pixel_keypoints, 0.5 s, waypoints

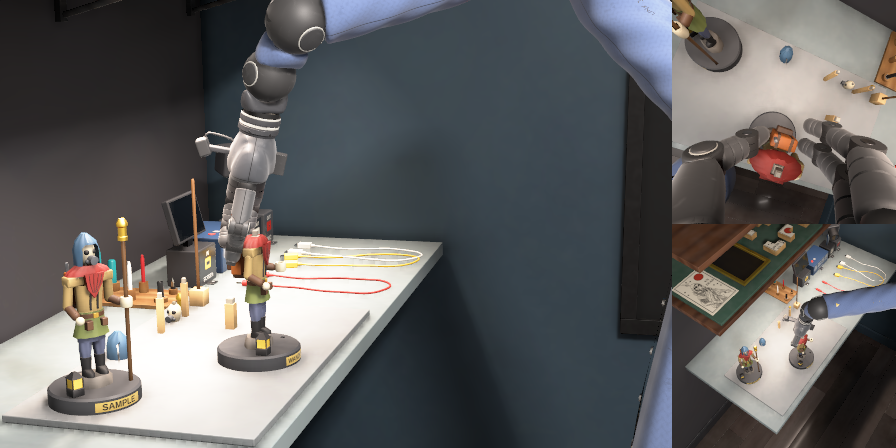R -153 30 1648, -22 93 30, -3 -32 95, 40, tips 0 -30 176, 15 34 178, -15 30 181. Base. Camera 548, -2 -98 -20

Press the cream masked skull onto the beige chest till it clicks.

R417391495400512496403495494t500500500i500496500m500503498 B500500500
